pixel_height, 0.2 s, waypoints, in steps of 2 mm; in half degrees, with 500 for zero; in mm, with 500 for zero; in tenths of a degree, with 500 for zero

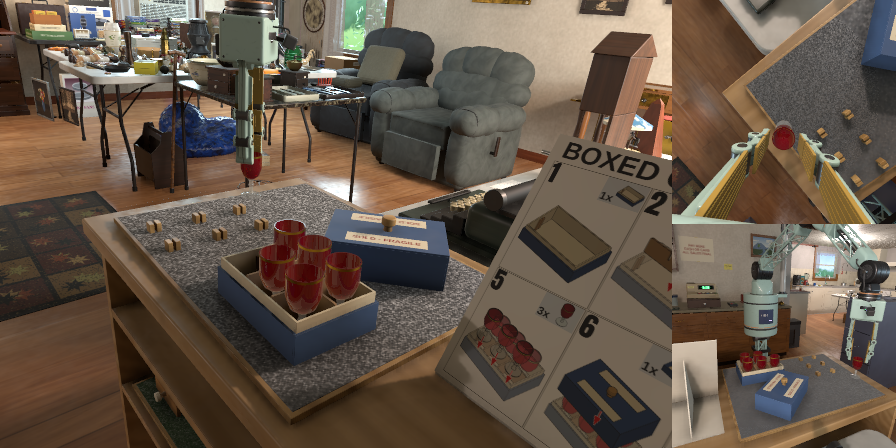R -153 256 939, 0 100 0, -10 0 -99, 56. Base. Camera 1169, 3 40 92, 100 -7 0

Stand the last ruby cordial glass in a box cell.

R248151452500500500500 B500500500
